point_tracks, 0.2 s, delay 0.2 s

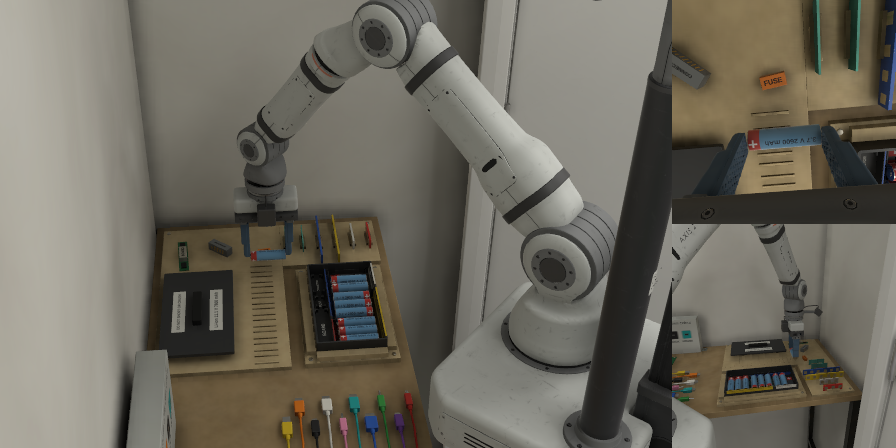R -125 43 1796, 0 82 57, 100 -5 8, 64. Base. Camera 1102, 0 -83 -56
0: (264.3, 191.5, 1.728)
1: (243.6, 248.0, 1.793)
2: (289.7, 245.6, 1.800)
base: (0.000, 0.000, 0.000)

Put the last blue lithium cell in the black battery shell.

0: (317.6, 190.6, 1.704)
1: (297.5, 247.8, 1.769)
2: (338.7, 245.6, 1.775)
